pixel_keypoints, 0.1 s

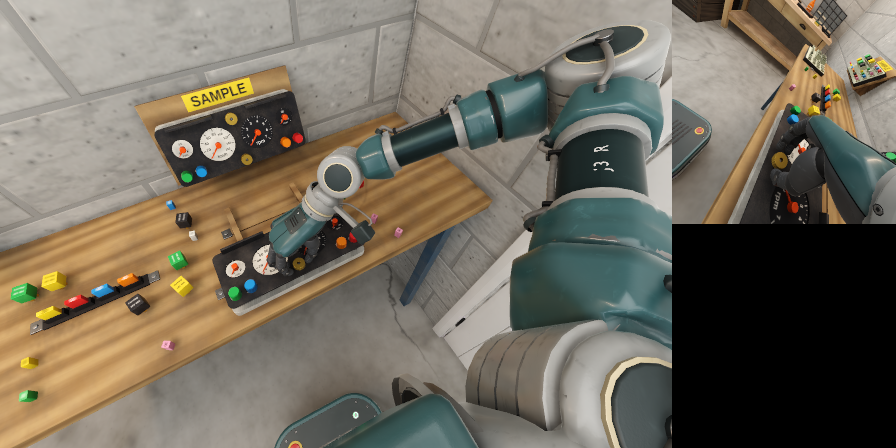R -76 77 593, -1 57 82, -89 37 -26, 29, tips 15 25 124, 23 69 126, 6 69 126, -10 41 66, -22 39 60. Base. Camera 599, 0 -57 -82

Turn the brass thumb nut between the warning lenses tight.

R455506501470545506454565498t500500500i500500500m500501500r500500500l500500500 B500500500
